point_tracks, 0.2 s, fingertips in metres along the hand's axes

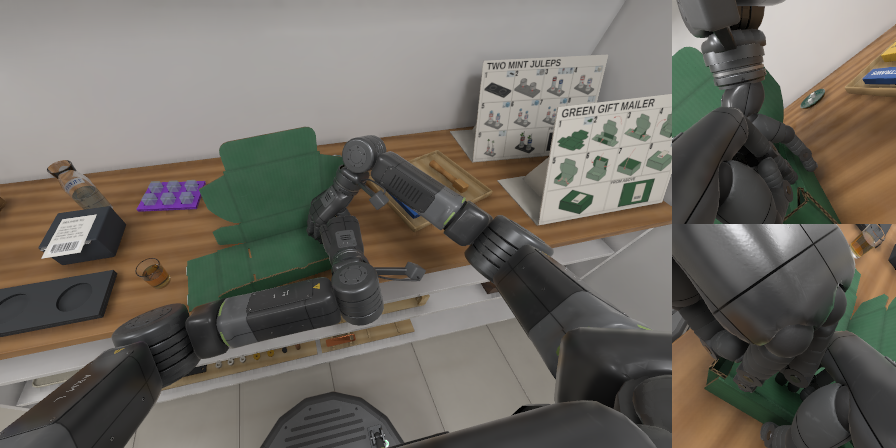R -5 26 681, 15 58 80, -92 38 -10, 38, tips 14 21 125, 20 73 125, 4 75 125, -13 71 122, -28 67 109. L 22 35 623, -6 18 98, 13 98 -18, 0, tips 21 -44 80, 17 -48 125, 6 -44 75, -10 -40 66, -22 -39 60. Base. Head -12 48. Camera 1384, 1 -64 -77
0: (324.2, 202.1, 0.586)
1: (343.9, 228.9, 0.684)
2: (322.1, 237.9, 0.678)
3 thumb: (0.014, 0.021, 0.125)
4 index: (0.020, 0.073, 0.125)
5 middle: (0.004, 0.075, 0.125)
6 ring: (-0.013, 0.071, 0.122)
7 little: (-0.028, 0.067, 0.109)
10: (350.9, 230.1, 0.505)
11: (345.2, 243.0, 0.621)
12: (343.9, 234.2, 0.625)
13 thumb: (0.021, -0.044, 0.080)
14 index: (0.017, -0.048, 0.125)
15 middle: (0.006, -0.044, 0.075)
16 ring: (-0.010, -0.040, 0.066)
17 little: (-0.022, -0.039, 0.060)
base: (0.000, 0.000, 0.000)
head: (-0.207, 0.839)

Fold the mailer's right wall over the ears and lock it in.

0: (324.4, 202.4, 0.587)
1: (344.3, 229.1, 0.686)
2: (322.4, 238.2, 0.680)
4 index: (0.020, 0.074, 0.125)
6 ring: (-0.013, 0.070, 0.122)
7 little: (-0.028, 0.066, 0.109)
10: (349.3, 234.6, 0.519)
11: (343.3, 247.7, 0.634)
12: (342.1, 239.1, 0.638)
13 thumb: (0.021, -0.044, 0.081)
14 index: (0.018, -0.045, 0.123)
17 little: (-0.022, -0.038, 0.059)
